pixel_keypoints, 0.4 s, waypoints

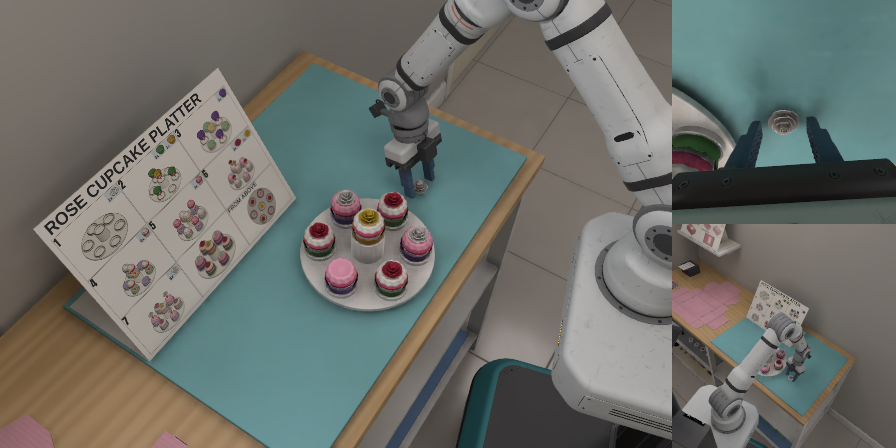R 164 -81 1389, 21 72 66, 68 -59 43, 50. Camera 1096, -1 -60 -80

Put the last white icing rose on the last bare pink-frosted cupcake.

R574364500575447504589428497
